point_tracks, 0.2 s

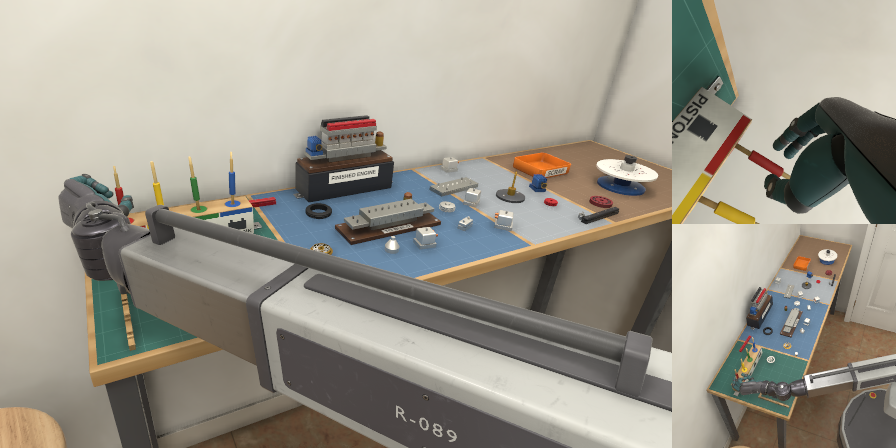R -377 -41 790, 11 -36 93, -99 -9 9, 28, tips 15 26 122, 24 69 123, 6 69 123, -8 32 78, -19 32 70. Base. Camera 475, 4 -87 -48
0: (66.3, 224.5, 0.679)
1: (125.6, 200.1, 0.788)
2: (98.8, 197.6, 0.792)
3: (0.015, 0.026, 0.122)
4: (0.024, 0.069, 0.123)
5: (0.006, 0.069, 0.123)
6: (-0.008, 0.032, 0.078)
7: (-0.019, 0.032, 0.070)
base: (0.000, 0.000, 0.000)

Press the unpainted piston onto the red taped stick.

0: (64.8, 222.4, 0.656)
1: (128.4, 202.4, 0.767)
2: (101.3, 198.5, 0.771)
6: (-0.008, 0.031, 0.077)
7: (-0.018, 0.032, 0.070)
